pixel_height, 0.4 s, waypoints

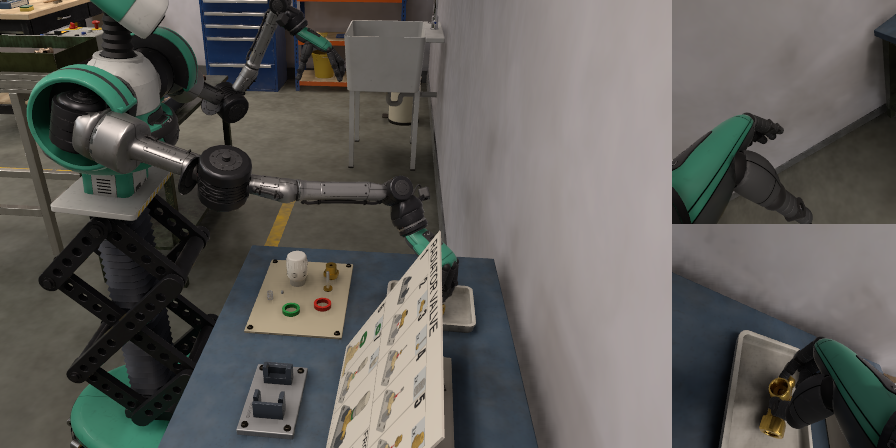R 195 685 963, -7 99 -11, 83 0 -55, 12, tips 15 28 124, 15 67 125, 7 44 67, -9 40 59, -21 40 54. L -49 427 1657, 0 100 0, -100 0 7, 96, tips 15 12 123, 21 -106 124, 4 -106 125, -13 -107 122, -28 -104 102. Base. Camera 726, 0 48 88, 100 0 0

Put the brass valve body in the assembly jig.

R430293046493500505488t501509498i501491498m500500497r499501498l500500498 L318076299 B500500500
